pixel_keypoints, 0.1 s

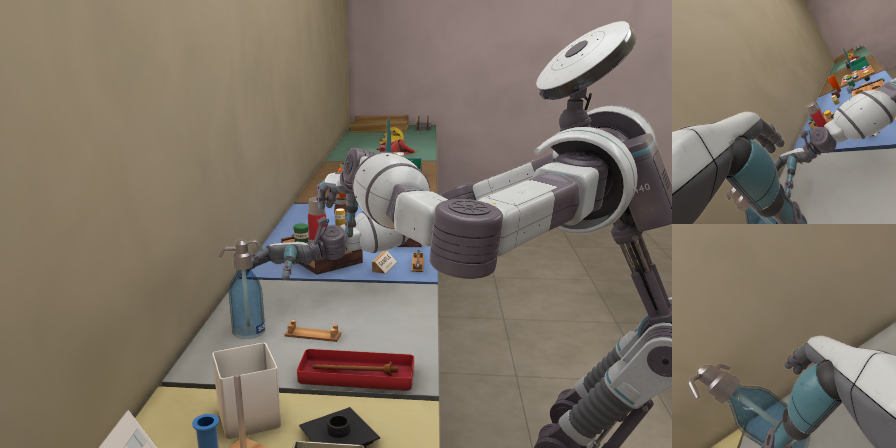R -207 140 1874, -40 51 -76, -91 -9 41, 119, tips 21 -14 152, 30 129 153, 6 130 154. L 5 -22 1705, -13 80 58, 45 57 -69, 110, tips 21 8 153, 30 -123 154, 6 -123 154. Base. Camera 848, -3 -95 -31

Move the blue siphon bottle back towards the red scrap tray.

done
